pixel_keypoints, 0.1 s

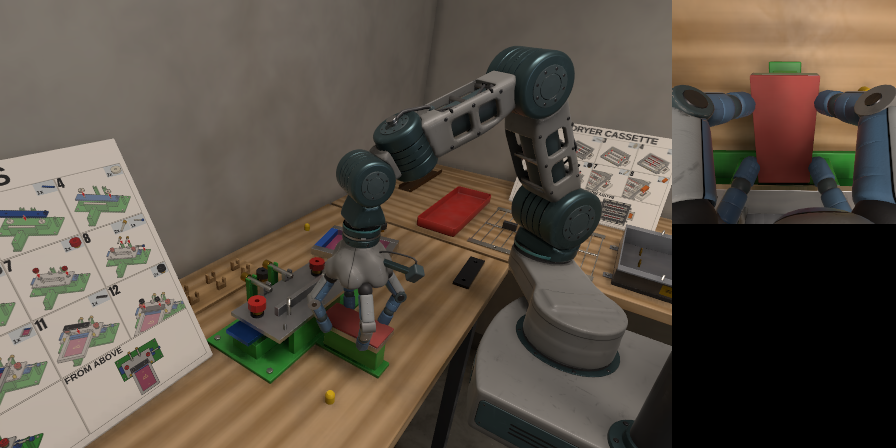R 34 167 732, -3 90 44, -98 5 -17, 80, tips 0 -49 157, 51 0 157, 0 50 157, -50 0 157. Base. Camera 551, 5 -90 -44

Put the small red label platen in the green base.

R523555501542640499494646502t500504499i492501499m501491499r507501499 B500500500
